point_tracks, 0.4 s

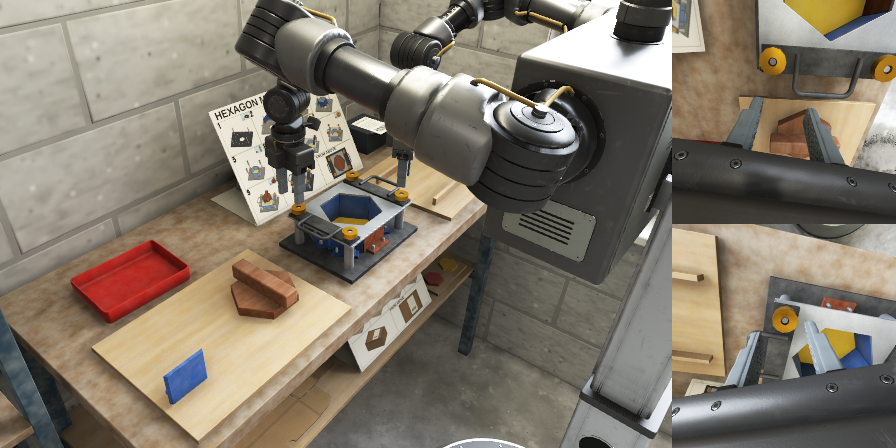R 158 -112 1273, -1 82 57, -26 55 -79, 46. L -97 -67 1175, -1 83 56, 67 42 -62, 46. Camera 786, 1 -82 -57
0: (407.0, 128.0, 1.205)
1: (404.7, 168.6, 1.299)
2: (400.2, 182.0, 1.247)
10: (287.9, 141.1, 1.108)
11: (299.5, 197.9, 1.155)
12: (280.8, 186.1, 1.195)

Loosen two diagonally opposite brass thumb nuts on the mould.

0: (407.0, 128.0, 1.204)
1: (404.7, 168.6, 1.299)
2: (400.1, 182.1, 1.247)
10: (295.7, 138.9, 1.149)
11: (300.1, 195.5, 1.190)
12: (294.1, 180.9, 1.243)
